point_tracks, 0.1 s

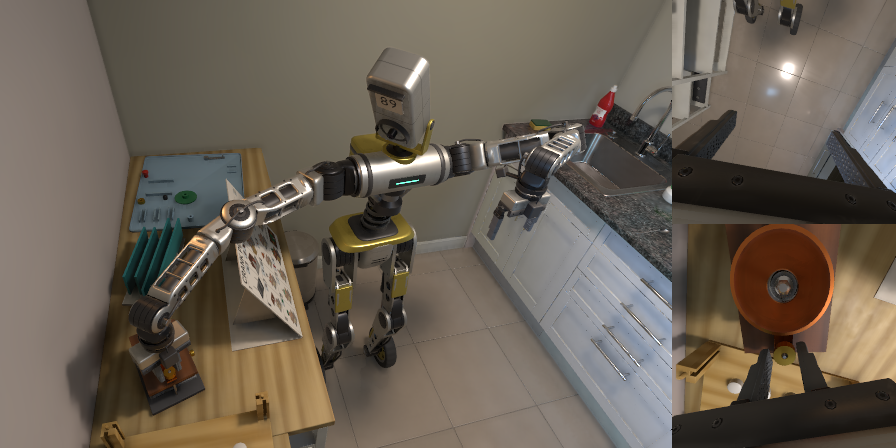R -383 335 974, -8 75 65, 70 -43 58, 30. L 456 16 1112, -8 75 65, 93 -18 32, 110. Base. Camera 1047, 8 -75 -66
0: (157.8, 339.5, 0.896)
1: (157.4, 376.4, 0.960)
2: (177.7, 362.7, 0.989)
10: (526.7, 192.4, 1.033)
11: (528.8, 224.5, 1.133)
12: (489.2, 233.7, 1.091)
base: (0.000, 0.000, 0.000)

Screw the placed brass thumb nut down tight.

0: (157.7, 339.5, 0.896)
1: (161.4, 379.2, 0.955)
2: (173.8, 360.1, 0.993)
10: (526.7, 192.3, 1.033)
11: (528.8, 224.5, 1.133)
12: (489.2, 233.7, 1.091)
